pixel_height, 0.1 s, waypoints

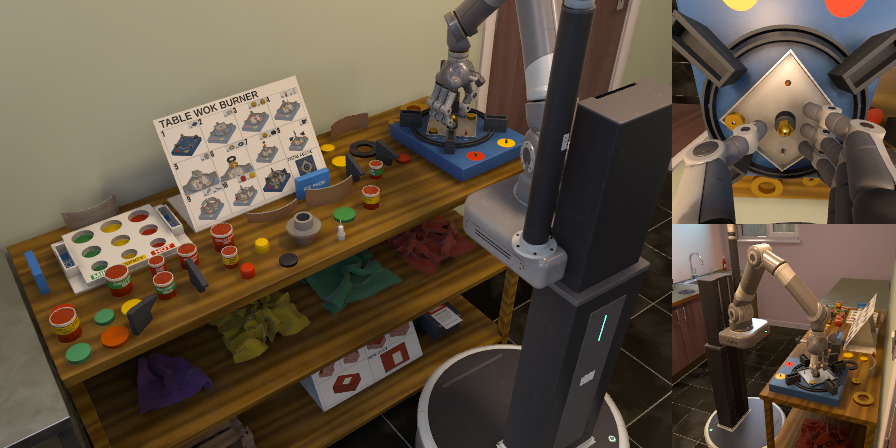R 316 914 1736, 0 100 0, -83 0 -56, 45, tips 0 -35 176, 30 33 178, 0 33 178, -30 33 178. Base. Camera 1010, -2 60 80, 100 4 0

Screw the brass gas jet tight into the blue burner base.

R453114096499500500491t500504500i500496500m500495500r500496500 B501500500
